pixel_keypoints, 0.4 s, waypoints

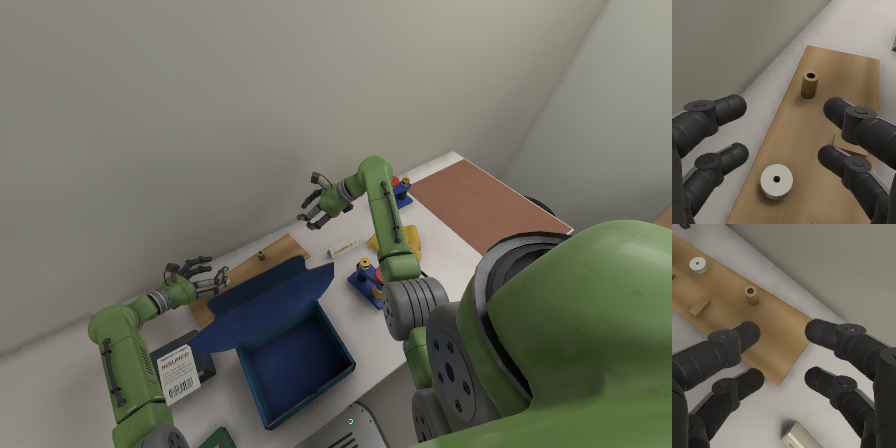R -82 -28 778, -69 35 64, 20 -75 63, 28, tips 18 -22 147, 18 22 146, -18 22 147, -18 -22 147. L -352 134 778, 46 -32 83, 86 38 -33, 49, tips 18 33 147, 18 -32 147, -18 -33 147, -18 32 147. Base. Head -27 50. Camera 1648, 0 -64 -77

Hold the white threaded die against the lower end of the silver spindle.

R499459500469495496473474503t500500500i500500500m500500500r500500500 L343600542391580528374560534t500500500i500500500m500500500r500500500 B500500500
